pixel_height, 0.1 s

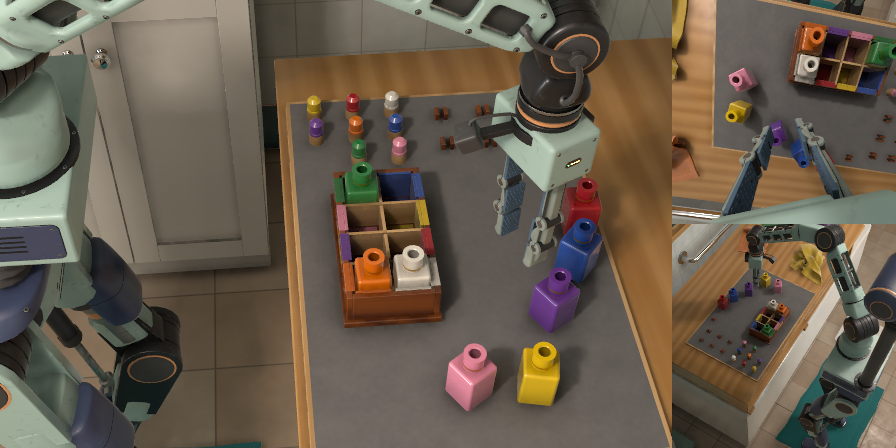R 203 876 746, 0 100 0, -49 0 87, 40. Base. Camera 1037, 0 76 65, 100 0 0

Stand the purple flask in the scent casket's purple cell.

R554246140500489499500 B500500500
